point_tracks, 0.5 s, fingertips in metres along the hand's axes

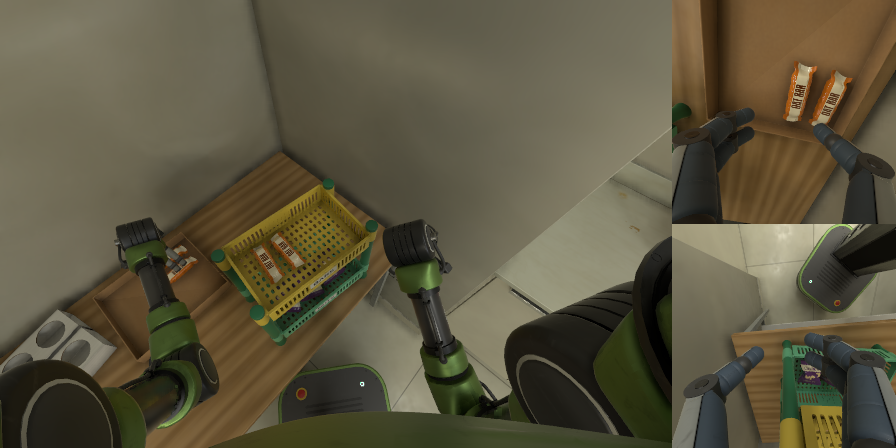R 176 102 755, 0 51 86, -67 64 -38, 44, tips 0 -31 146, 12 30 146, -12 30 147. L -498 102 915, 5 48 87, -83 -47 31, 65, tips 0 42 146, 12 -40 147, -12 -40 147. Base. Camera 971, 0 -51 -86
0: (417.1, 242.3, 0.652)
1: (413.5, 255.5, 0.767)
2: (398.4, 273.3, 0.743)
3 thumb: (0.000, -0.031, 0.146)
4 index: (0.012, 0.030, 0.146)
5 middle: (-0.012, 0.030, 0.147)
10: (145.8, 239.7, 0.810)
11: (160.3, 250.0, 0.928)
12: (178.9, 264.3, 0.902)
13 thumb: (0.000, 0.042, 0.146)
14 index: (0.012, -0.040, 0.147)
15 middle: (-0.012, -0.040, 0.147)
base: (0.000, 0.000, 0.000)

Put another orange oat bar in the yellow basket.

0: (417.2, 242.3, 0.652)
1: (413.5, 255.5, 0.767)
2: (398.4, 273.3, 0.743)
3 thumb: (0.000, -0.032, 0.146)
4 index: (0.012, 0.031, 0.147)
10: (149.7, 244.4, 0.834)
11: (162.1, 253.8, 0.951)
12: (178.8, 269.8, 0.924)
13 thumb: (0.000, 0.042, 0.145)
15 middle: (-0.012, -0.041, 0.147)
